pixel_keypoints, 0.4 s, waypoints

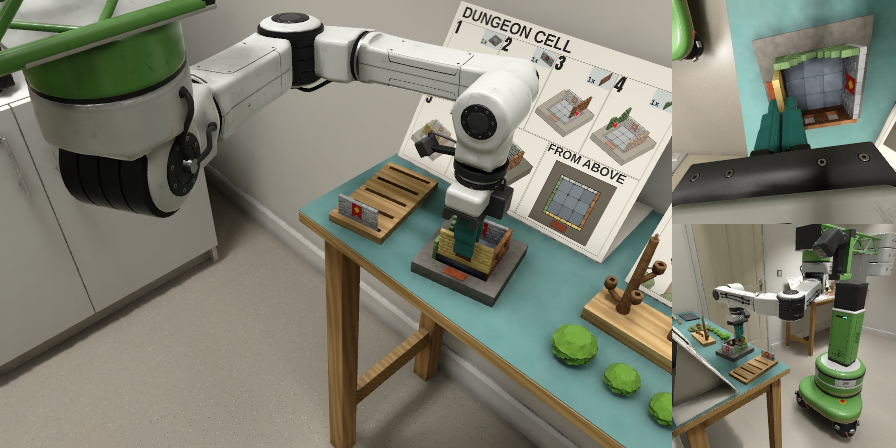R 189 30 876, 1 75 66, 56 -55 62, 6. Camera 675, -1 -75 -66

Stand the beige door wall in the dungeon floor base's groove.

R637445518623548518629536514
